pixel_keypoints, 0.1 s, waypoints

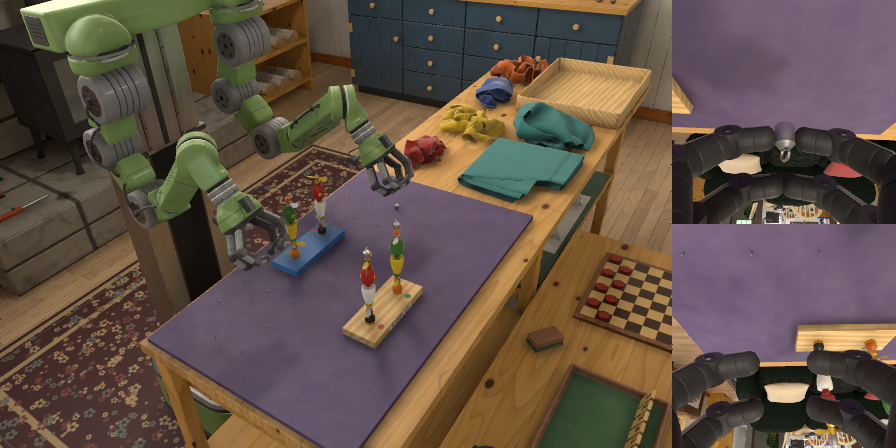R -131 71 1156, 56 81 14, 57 -50 65, 30, tips 18 -23 131, 18 23 131, -18 23 131, -18 -23 131. L 161 -86 1386, 58 80 12, 56 -50 66, 10, tips 18 13 131, 18 -13 131, -18 -7 130, -18 6 130. Base. Camera 1679, -7 -82 -57

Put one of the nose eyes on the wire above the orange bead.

R397500481427582483440563481t500500500i500500500m500500500r500500500 L525383487555442483551447488t500500499i500503499m500502499r500499499 B501500500
